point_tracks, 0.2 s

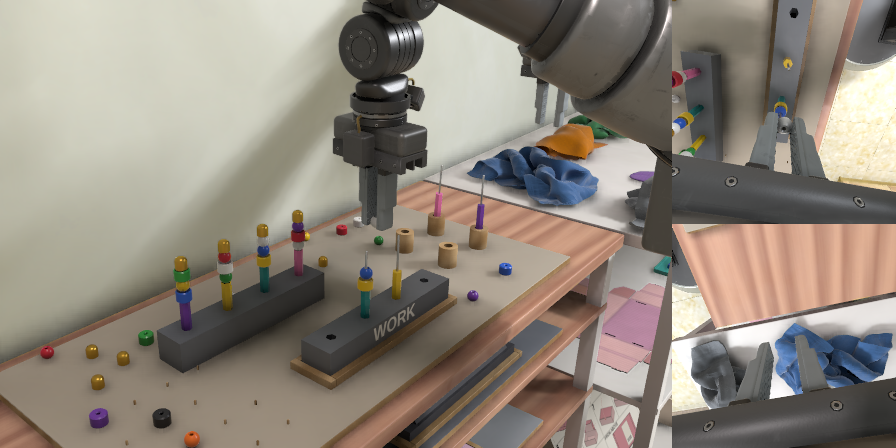R 390 -194 1300, 0 92 39, -77 -25 59, 25. L 51 -9 876, 0 92 39, 69 28 -66, 15. Base. Camera 521, 0 -92 -39
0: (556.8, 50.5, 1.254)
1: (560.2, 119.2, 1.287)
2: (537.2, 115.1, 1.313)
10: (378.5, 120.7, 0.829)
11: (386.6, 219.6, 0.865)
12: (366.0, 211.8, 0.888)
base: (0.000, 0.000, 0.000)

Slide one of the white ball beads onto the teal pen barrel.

0: (559.0, 52.7, 1.257)
1: (562.0, 121.2, 1.290)
2: (539.6, 116.9, 1.318)
10: (368.9, 131.8, 0.823)
11: (375.2, 230.5, 0.860)
12: (358.2, 223.7, 0.879)
